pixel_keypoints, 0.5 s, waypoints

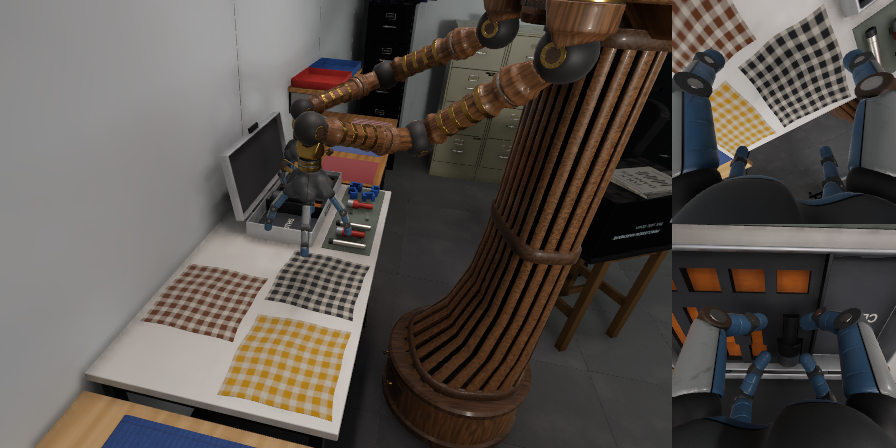R -138 -158 1571, -7 85 53, -83 25 -50, 76, tips 0 -45 178, 44 0 178, 0 50 178, -43 0 178. L -77 10 1128, -6 85 53, 2 -53 85, 195, tips 0 110 179, 110 0 179, 0 -110 179, -110 0 179. Base. Camera 1640, 6 -85 -53

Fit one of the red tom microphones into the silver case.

R516397514524436515503444512t500496501i505500501m500498501r495500502 L472446500474475500468538500 B500500500
